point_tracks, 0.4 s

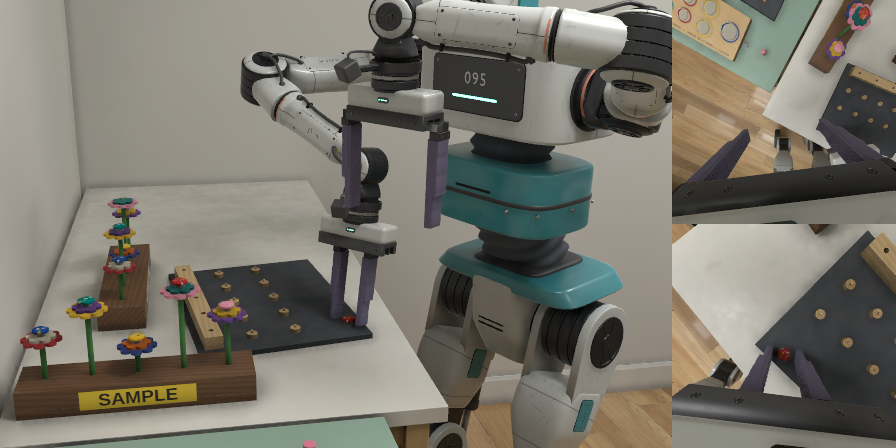R 23 156 1412, -10 98 17, -82 -18 54, 41. L 76 -22 1131, -1 95 30, -75 -21 63, 128. Camera 602, 1 -95 -30
0: (355.5, 245.7, 1.391)
1: (362.9, 317.8, 1.396)
2: (333.7, 309.3, 1.428)
10: (392.8, 120.7, 1.095)
11: (349.2, 196.6, 1.178)
12: (434.1, 217.7, 1.085)

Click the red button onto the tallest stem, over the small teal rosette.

0: (355.0, 245.8, 1.391)
1: (355.7, 315.9, 1.403)
2: (340.0, 311.4, 1.421)
10: (392.7, 120.7, 1.095)
11: (349.2, 196.6, 1.178)
12: (434.0, 217.7, 1.085)
